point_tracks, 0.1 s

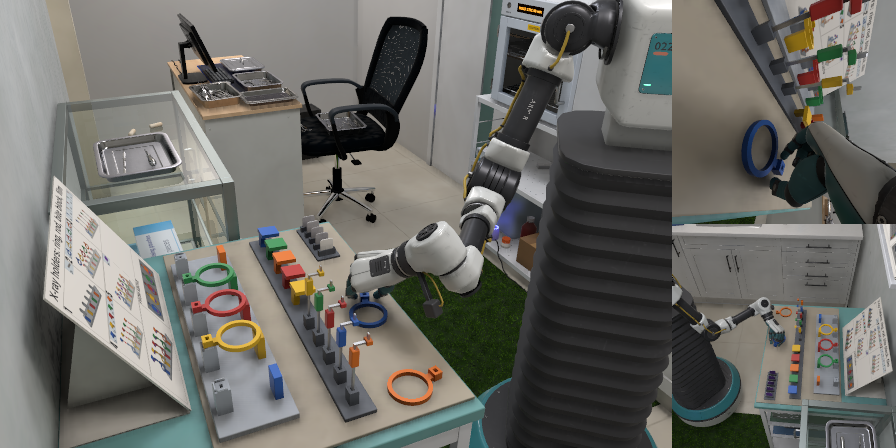R 59 141 1124, -7 43 90, -100 4 -9, 17, tips 15 24 124, 15 69 126, 7 43 75, -10 41 66, -22 39 60. Base. Camera 686, -1 -88 -48
0: (372.4, 272.4, 1.016)
1: (374.0, 293.3, 1.125)
2: (355.5, 294.1, 1.122)
3: (0.015, 0.024, 0.124)
4: (0.015, 0.069, 0.126)
5: (0.007, 0.043, 0.075)
6: (-0.010, 0.041, 0.066)
7: (-0.022, 0.039, 0.060)
base: (0.000, 0.000, 0.000)

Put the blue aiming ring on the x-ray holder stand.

0: (372.3, 272.4, 1.016)
1: (373.4, 293.4, 1.126)
2: (355.7, 294.3, 1.122)
3: (0.015, 0.027, 0.124)
4: (0.015, 0.066, 0.126)
5: (0.006, 0.044, 0.074)
7: (-0.021, 0.038, 0.059)
